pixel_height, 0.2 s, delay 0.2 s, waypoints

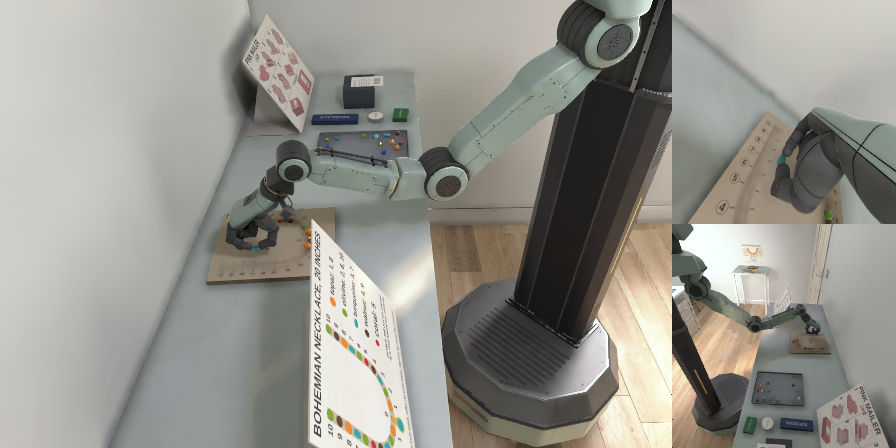R -258 810 868, 1 100 2, -100 1 2, 5, tips 22 38 129, 24 71 131, 8 53 80, -13 50 71. Base. Camera 859, -5 65 76, 100 8 0

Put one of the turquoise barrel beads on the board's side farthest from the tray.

R252257032498498501495t500503499i500497499m500500500r500500500 B500500500
